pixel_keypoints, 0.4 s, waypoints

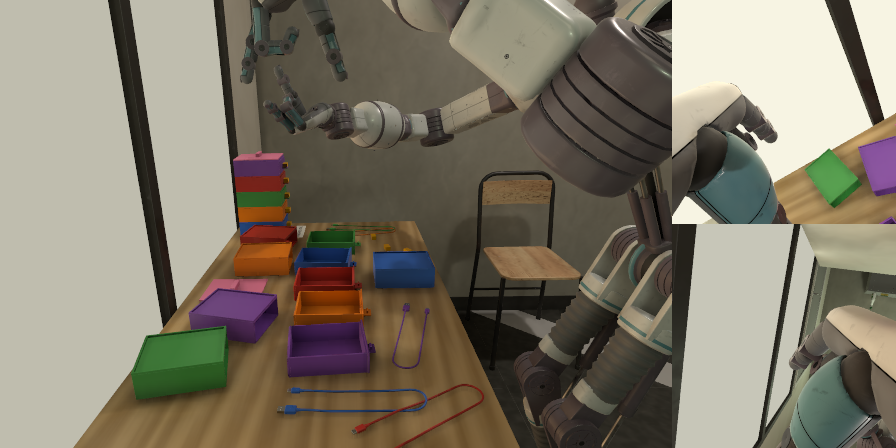R -142 -314 1036, -55 -56 -62, -7 77 -63, 83, tips 21 -14 152, 22 125 154, 8 55 93. L -66 -232 675, 3 95 31, 100 -2 -3, 85, tips 22 14 152, 22 -129 153, 8 -55 93. Base. Camera 509, -3 -95 -31

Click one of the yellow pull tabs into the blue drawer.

R471388496424356540422385535t500500500i500504498m500500500 L451144500489270500424273500t500500500i500500500m500500500 B500500500
